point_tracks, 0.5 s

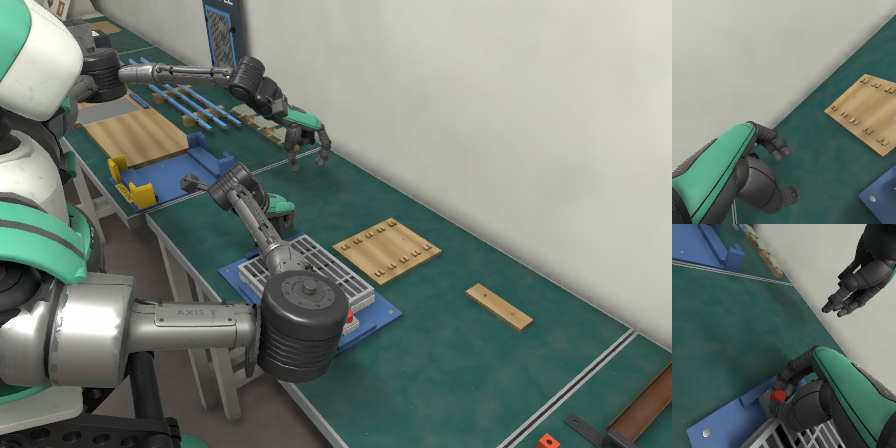R -133 33 1032, 2 79 61, 37 -57 73, 12, tips 16 30 124, 24 57 125, 6 57 125, -10 43 56, -22 42 51. L -60 -129 1105, 2 82 57, -88 29 -38, 40, tips 15 -19 125, 24 -74 126, 6 -75 126, -10 -40 66, -21 -39 59. Base. Camera 670, -2 -82 -58
0: (260.1, 188.8, 0.960)
1: (263.2, 244.8, 1.021)
2: (270.6, 235.1, 1.044)
3: (0.016, 0.030, 0.124)
4: (0.024, 0.057, 0.125)
5: (0.006, 0.057, 0.125)
6: (-0.010, 0.043, 0.056)
7: (-0.022, 0.042, 0.051)
10: (303.2, 107.4, 1.036)
11: (293.6, 165.1, 1.093)
12: (319.3, 157.9, 1.116)
13: (0.015, -0.019, 0.125)
14: (0.024, -0.074, 0.126)
15: (0.006, -0.075, 0.126)
16: (-0.010, -0.040, 0.066)
17: (-0.021, -0.039, 0.059)
base: (0.000, 0.000, 0.000)

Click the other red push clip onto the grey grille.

0: (259.5, 186.7, 0.957)
1: (259.0, 247.6, 1.007)
2: (273.4, 229.1, 1.052)
3: (0.015, 0.016, 0.124)
4: (0.024, 0.076, 0.125)
5: (0.006, 0.077, 0.125)
6: (-0.010, 0.041, 0.061)
7: (-0.021, 0.040, 0.055)
10: (277.2, 94.5, 1.035)
11: (264.4, 154.1, 1.089)
12: (299.1, 145.1, 1.119)
13: (0.015, -0.009, 0.124)
14: (0.024, -0.084, 0.125)
15: (0.006, -0.084, 0.126)
16: (-0.010, -0.040, 0.065)
